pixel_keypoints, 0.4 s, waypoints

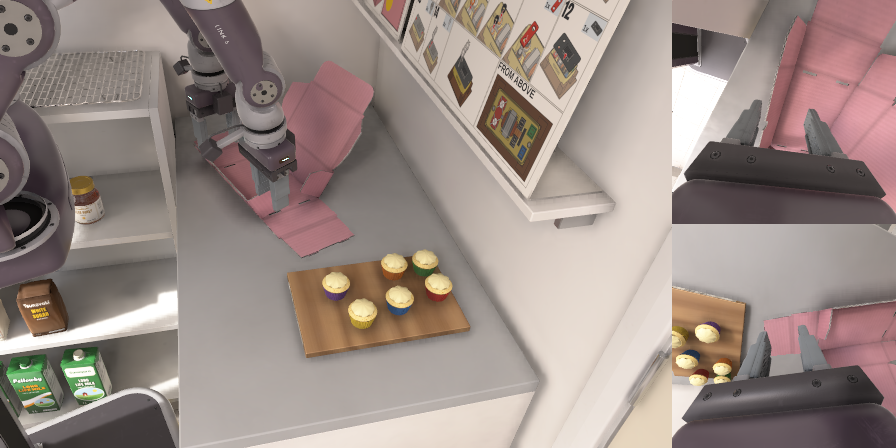R -109 -51 929, 0 68 73, -64 -56 52, 40. L -240 -172 1121, -2 78 62, 77 -39 51, 61. Base. Camera 683, 4 -78 -63

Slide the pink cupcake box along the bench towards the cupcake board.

R429370500 L373292498398366497361382500 B500500500
